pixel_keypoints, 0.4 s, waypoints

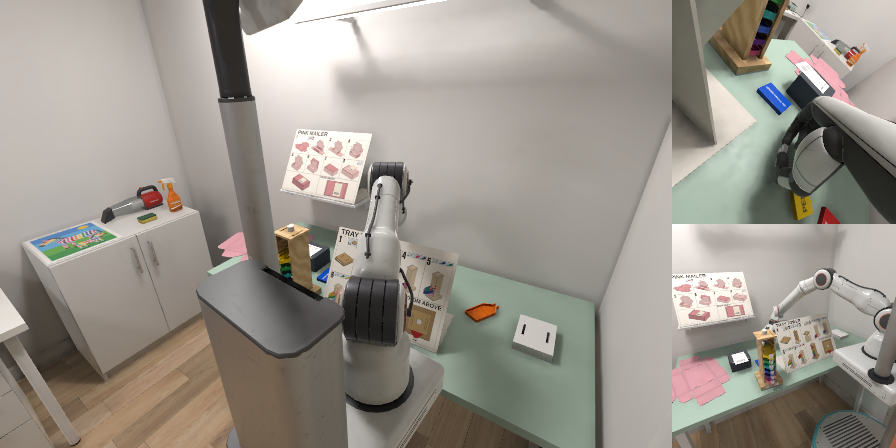R 102 195 1350, 5 91 41, -95 -8 29, 4, tips 24 47 154, 26 83 156, 9 62 104, -14 57 93, -30 55 83. Base. Camera 1561, -5 -91 -42

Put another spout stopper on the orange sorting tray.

R532517486534555488531554485t501507498i501493497m500500493r500500493l502501493
